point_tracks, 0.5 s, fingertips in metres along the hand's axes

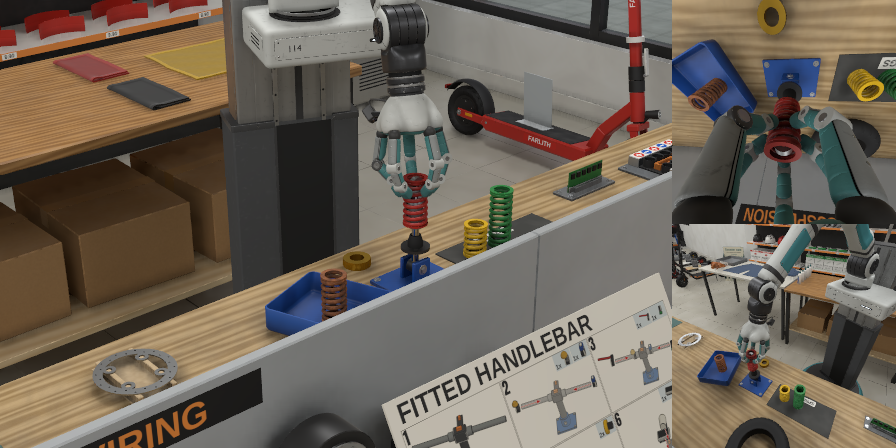R 126 -58 1782, 10 98 17, 95 -4 -31, 33, tips 0 -24 146, 24 -8 146, 15 20 146, -14 20 145, -23 -8 145. Camera 878, -2 -91 -42
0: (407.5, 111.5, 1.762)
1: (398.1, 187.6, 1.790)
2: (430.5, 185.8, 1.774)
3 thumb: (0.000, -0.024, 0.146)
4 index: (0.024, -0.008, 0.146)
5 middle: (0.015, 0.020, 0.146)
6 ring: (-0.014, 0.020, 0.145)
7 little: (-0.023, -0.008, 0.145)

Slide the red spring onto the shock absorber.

0: (407.4, 136.4, 1.780)
1: (402.6, 211.1, 1.806)
2: (425.7, 210.0, 1.794)
3 thumb: (0.000, -0.001, 0.131)
4 index: (-0.008, 0.000, 0.126)
5 middle: (-0.004, -0.008, 0.124)
6 ring: (0.004, -0.006, 0.126)
7 little: (0.008, 0.003, 0.125)
